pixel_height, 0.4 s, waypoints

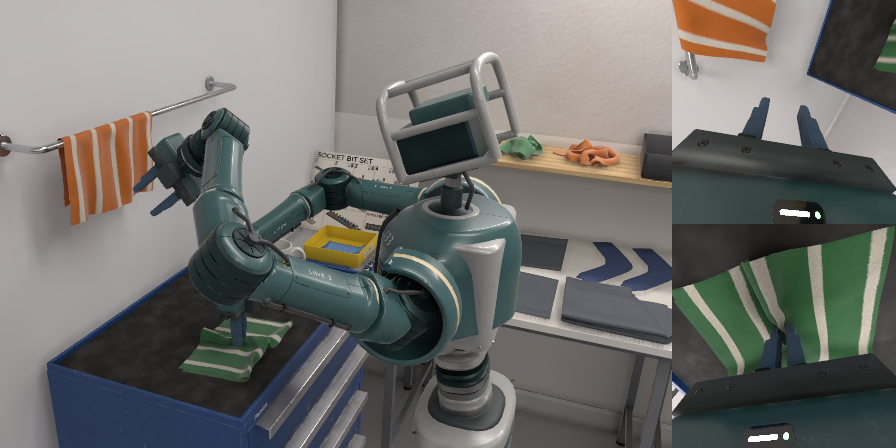R -194 791 1285, 0 100 -1, 32 1 95, 8. L -317 409 1120, -70 65 29, 60 76 -25, 40. Base. Camera 973, 1 37 93, 100 -2 0

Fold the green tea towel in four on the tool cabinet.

R238320225500500500497 L149197564 B500500500
